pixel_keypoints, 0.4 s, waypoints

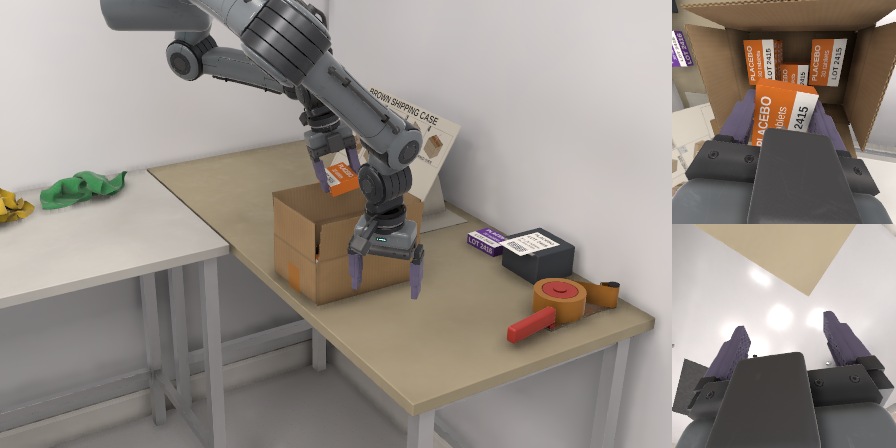R 86 104 1596, 4 85 53, 95 14 -29, 94. L 10 -96 2011, 25 89 39, -91 35 -21, 65. Base. Camera 972, 1 -91 -41

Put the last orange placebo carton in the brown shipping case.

R548499500 L493368475489456475524438475 B500500500
